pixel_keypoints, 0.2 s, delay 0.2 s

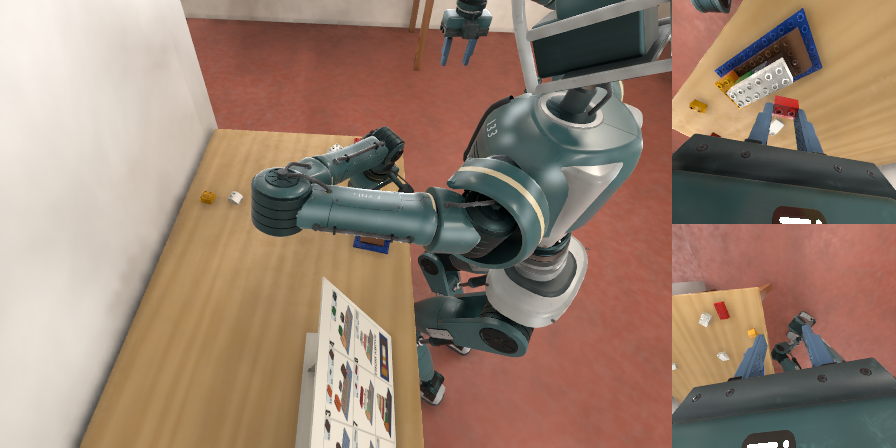R 324 -447 990, -2 60 80, 100 -5 6, 50. L 75 -63 927, -13 47 87, -82 45 -36, 30. Base. Camera 815, 2 -61 -79

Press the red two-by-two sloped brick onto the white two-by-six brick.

R631185500 L549401512539443524547444504 B500500500
